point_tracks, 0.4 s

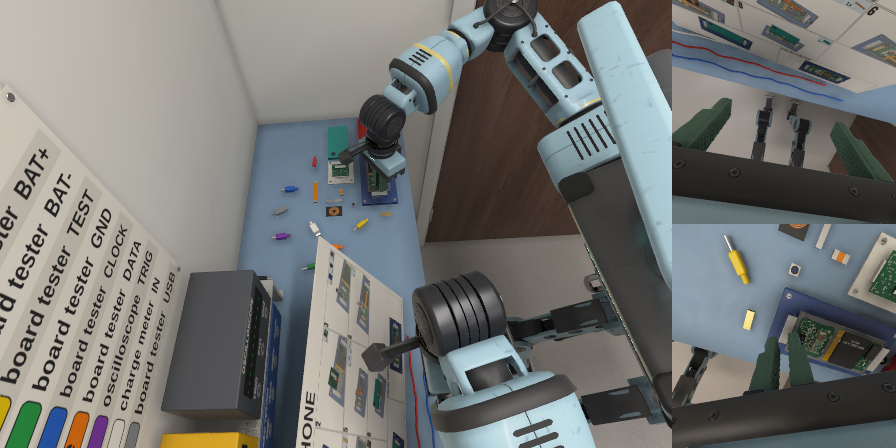R 109 -98 926, 8 54 84, -55 -67 49, 11. L 138 201 549, 9 54 83, -5 -83 55, 110. Base. Camera 796, -9 -54 -83
0: (380.5, 148.2, 0.826)
1: (383.6, 186.9, 0.919)
2: (375.8, 179.0, 0.934)
10: (442.3, 337.5, 0.449)
11: (422.0, 318.0, 0.585)
12: (439.0, 411.2, 0.513)
base: (0.000, 0.000, 0.000)

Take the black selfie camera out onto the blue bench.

0: (377.1, 145.6, 0.852)
1: (377.3, 184.5, 0.944)
2: (376.2, 174.9, 0.961)
10: (442.4, 337.3, 0.449)
11: (422.0, 317.9, 0.585)
12: (439.1, 411.1, 0.513)
